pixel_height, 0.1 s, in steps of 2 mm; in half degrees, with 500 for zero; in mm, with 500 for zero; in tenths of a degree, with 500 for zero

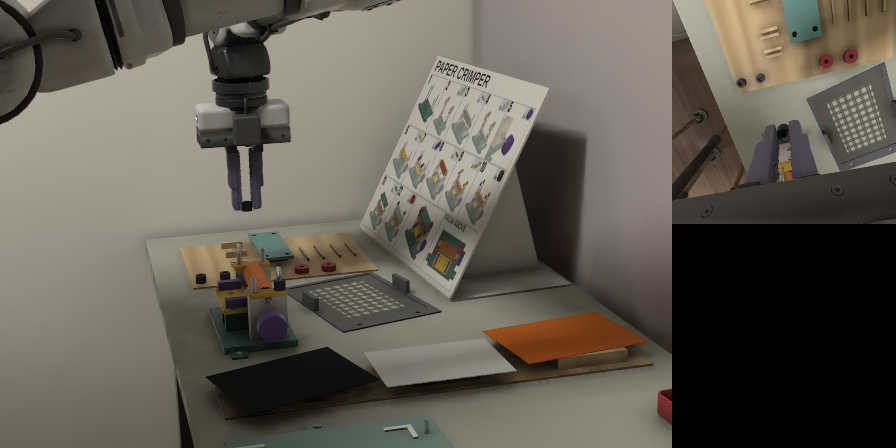R -123 346 1365, 0 100 1, 98 0 22, 13. Base. Camera 1191, -1 27 96, 100 3 0

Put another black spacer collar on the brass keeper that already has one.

R247206425499500500497
